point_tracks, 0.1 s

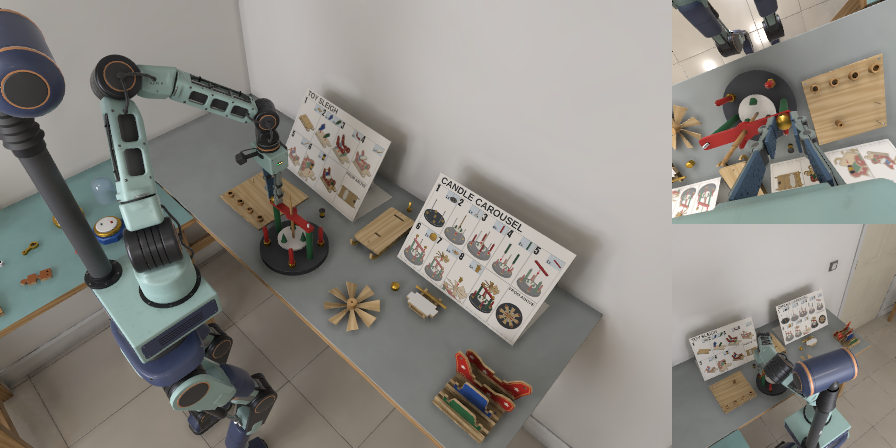R -184 -87 1405, -1 68 73, -65 -56 52, 24. Base. Camera 1148, 0 -69 -73
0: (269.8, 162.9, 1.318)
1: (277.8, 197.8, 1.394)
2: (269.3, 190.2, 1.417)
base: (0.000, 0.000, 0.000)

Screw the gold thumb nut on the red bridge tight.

0: (269.7, 162.4, 1.318)
1: (279.1, 198.4, 1.391)
2: (268.2, 188.7, 1.420)
